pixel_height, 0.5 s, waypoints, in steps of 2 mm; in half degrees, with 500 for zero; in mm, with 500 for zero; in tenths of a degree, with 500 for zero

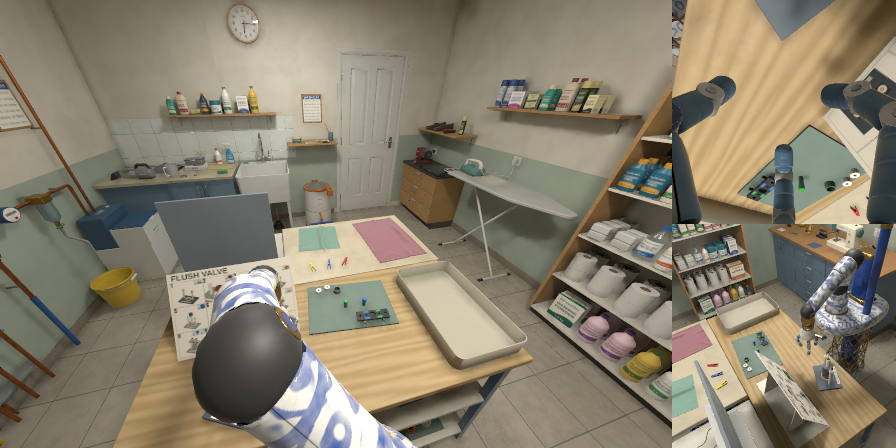R -168 634 387, 2 100 0, -23 0 97, 72, tips 0 -51 147, 36 21 144, -35 20 142. Base. Camera 1624, 0 51 86, 100 0 0

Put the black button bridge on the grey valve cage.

R316328482499451497487t500508498i497498495m503499496 B500500500
